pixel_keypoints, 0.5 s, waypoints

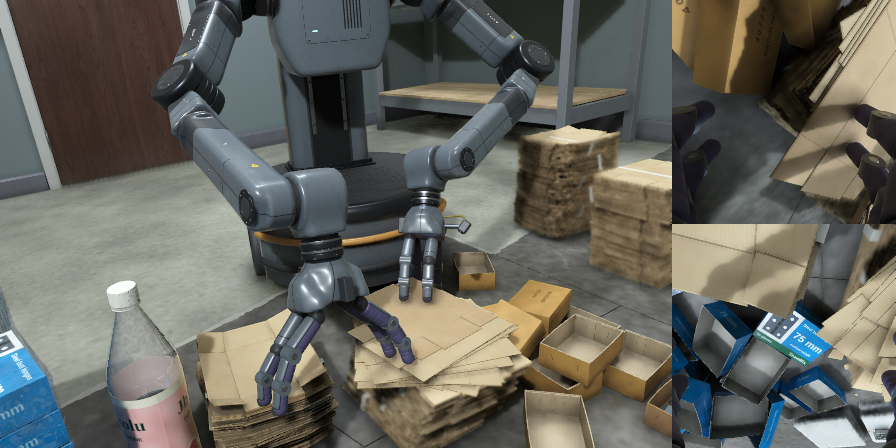R 7 225 708, 14 99 6, 83 -15 54, 151, tips 22 -108 162, 22 109 162, -22 108 162, -22 -108 162. L 173 142 1011, -6 99 -12, -30 -14 -94, 137, tips 22 78 176, 22 -78 176, -22 -78 176, -22 78 176. Camera 636, -9 -93 -35

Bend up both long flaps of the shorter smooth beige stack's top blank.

R492613502452765500550709501t500500500i500498501m500501500r500499500 L582517487578603471585607490t500509501i500491500m500491500r500509500
